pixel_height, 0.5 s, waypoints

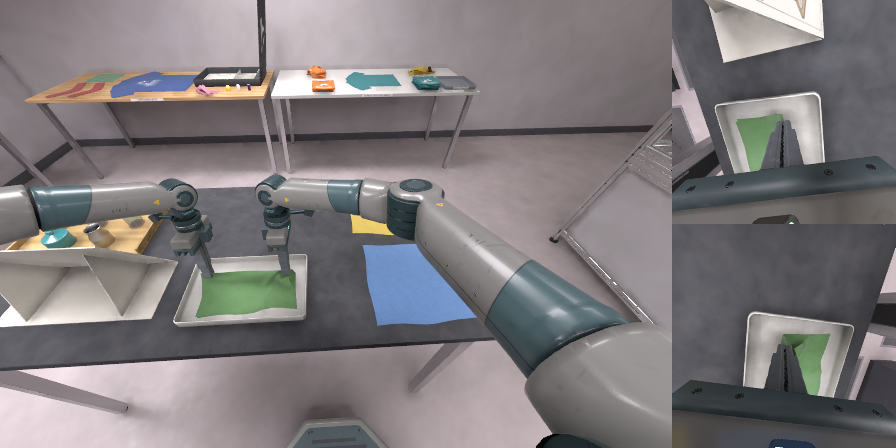R -152 635 427, 1 97 -23, 6 -23 -97, 2. L -383 635 414, 2 97 -23, -6 23 97, 2. Base. Camera 676, 0 72 70, 100 0 0

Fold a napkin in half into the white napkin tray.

R286267027497500499501 L211271026497500501501 B499500500
